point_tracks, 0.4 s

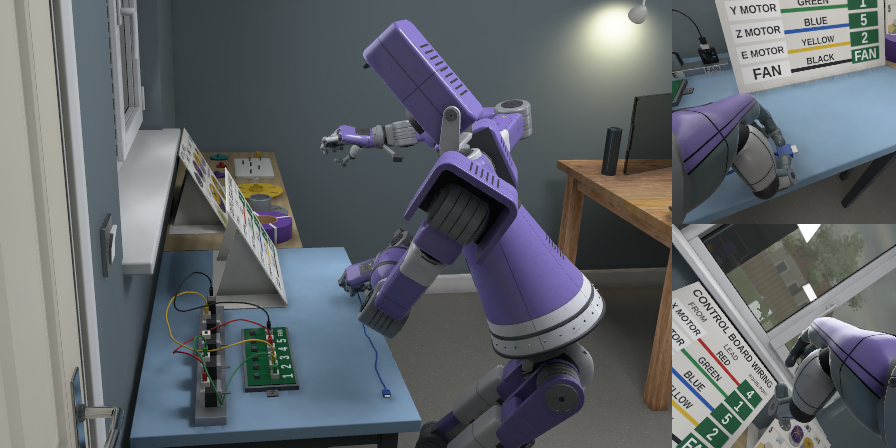R -21 -181 2108, -70 57 44, -71 -51 -48, 14, tips 17 27 106, 17 67 108, 7 43 74, -10 40 66. L 55 179 2034, -8 65 75, 99 -1 11, 4, tips 18 -33 106, 18 -59 108, 7 -44 63, -10 -42 56. Base. Camera 843, 3 -95 -32
0: (358.3, 130.5, 2.055)
1: (331.9, 160.8, 2.116)
2: (323.1, 154.0, 2.100)
3: (0.017, 0.027, 0.106)
4: (0.017, 0.067, 0.108)
5: (0.007, 0.043, 0.074)
6: (-0.010, 0.040, 0.066)
10: (360.1, 262.5, 1.944)
11: (359.9, 290.1, 2.036)
12: (351.0, 290.2, 2.033)
13: (0.018, -0.033, 0.106)
14: (0.018, -0.059, 0.108)
15: (0.007, -0.044, 0.063)
16: (-0.010, -0.042, 0.056)
base: (0.000, 0.000, 0.000)

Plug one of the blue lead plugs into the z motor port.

0: (358.4, 130.6, 2.056)
1: (332.0, 160.9, 2.116)
2: (323.1, 154.1, 2.100)
3: (0.017, 0.026, 0.107)
4: (0.017, 0.068, 0.107)
6: (-0.010, 0.041, 0.066)
10: (360.3, 260.0, 1.942)
11: (359.3, 287.8, 2.033)
12: (351.9, 287.9, 2.031)
13: (0.018, -0.036, 0.104)
14: (0.019, -0.054, 0.106)
16: (-0.010, -0.042, 0.057)
